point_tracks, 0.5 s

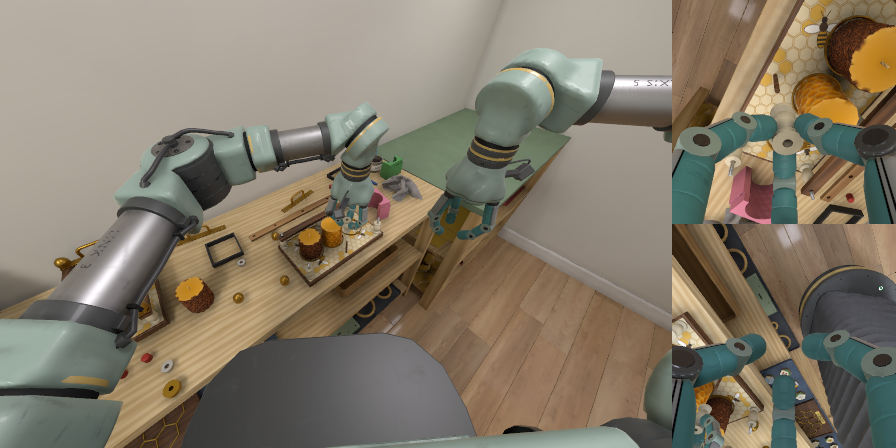R 232 5 451, 0 70 71, -31 68 -67, 31, tips 0 -23 146, 20 12 146, -20 12 146. L 30 -8 573, -6 64 77, -98 9 -15, 15, tips 0 17 146, 13 -7 146, -13 -7 146. Base. Head -4 45. Camera 548, 0 -70 -71
0: (477.2, 174.3, 0.365)
1: (449.9, 217.0, 0.467)
2: (450.8, 234.3, 0.434)
3: (0.000, -0.023, 0.146)
4: (0.020, 0.012, 0.146)
5: (-0.020, 0.012, 0.146)
10: (352.3, 183.3, 0.481)
11: (340.1, 220.3, 0.570)
12: (353.5, 219.1, 0.575)
13: (0.000, 0.017, 0.146)
14: (0.013, -0.007, 0.146)
15: (-0.013, -0.007, 0.146)
base: (0.000, 0.000, 0.000)
head: (-0.065, 0.786)

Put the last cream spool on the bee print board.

0: (476.3, 174.2, 0.365)
1: (449.3, 217.0, 0.467)
2: (450.2, 234.2, 0.434)
5: (-0.020, 0.011, 0.146)
10: (352.9, 188.2, 0.489)
11: (344.0, 223.3, 0.580)
12: (351.7, 222.6, 0.583)
13: (0.000, 0.004, 0.139)
14: (0.001, 0.004, 0.138)
15: (-0.001, 0.003, 0.138)
